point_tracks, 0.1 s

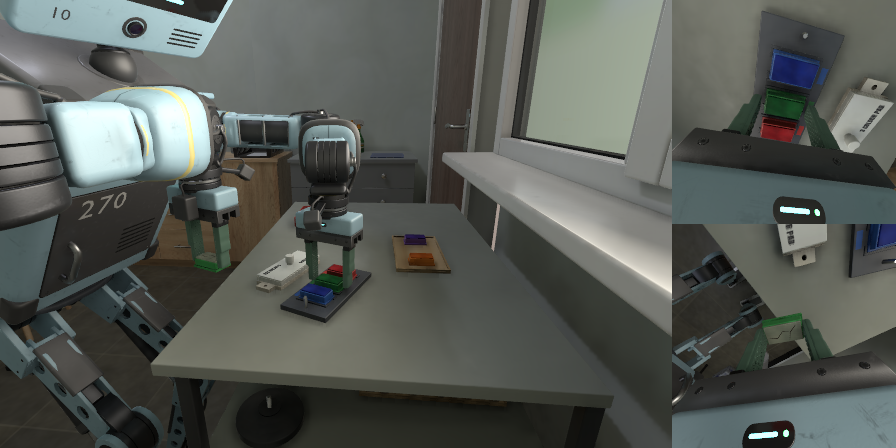R -214 55 588, 1 95 32, 88 15 -46, 49. L -11 96 635, 1 95 31, -88 -14 46, 61. Base. Camera 320, -2 -95 -31
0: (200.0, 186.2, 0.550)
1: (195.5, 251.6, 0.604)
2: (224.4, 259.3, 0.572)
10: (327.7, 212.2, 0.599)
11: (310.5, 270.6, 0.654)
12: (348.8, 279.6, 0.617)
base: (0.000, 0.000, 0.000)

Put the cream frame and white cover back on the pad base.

0: (200.0, 186.2, 0.550)
1: (196.3, 251.8, 0.603)
2: (223.3, 259.0, 0.573)
10: (325.4, 198.4, 0.595)
11: (308.3, 258.3, 0.650)
12: (346.8, 266.6, 0.613)
